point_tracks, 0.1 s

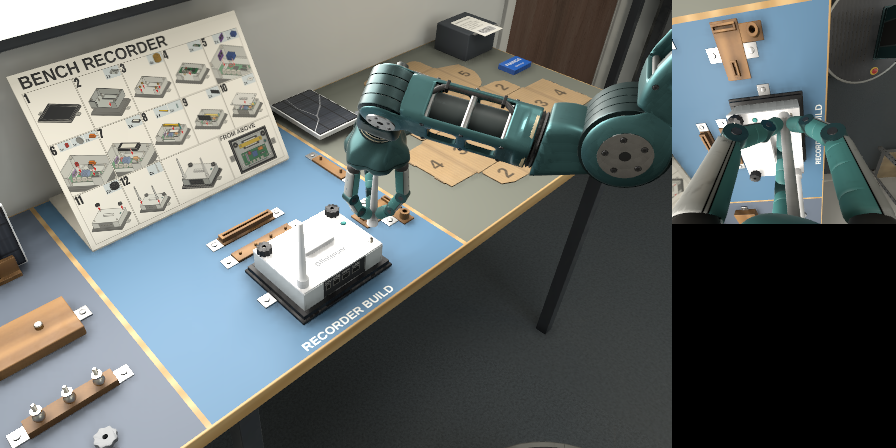R 57 -25 916, -1 75 66, 9 66 -75, 6, tips 0 -10 152, 11 6 152, -9 5 152. Base. Camera 1486, 1 -76 -65
0: (376.2, 141.6, 0.837)
1: (370.8, 201.5, 0.926)
2: (373.0, 211.9, 0.906)
3: (0.000, -0.010, 0.152)
4: (0.011, 0.006, 0.152)
5: (-0.009, 0.005, 0.152)
base: (0.000, 0.000, 0.000)

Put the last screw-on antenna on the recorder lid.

0: (375.4, 151.0, 0.832)
1: (370.4, 211.9, 0.918)
2: (371.8, 220.2, 0.903)
3: (0.000, 0.002, 0.146)
4: (-0.003, -0.006, 0.142)
5: (0.006, -0.005, 0.142)
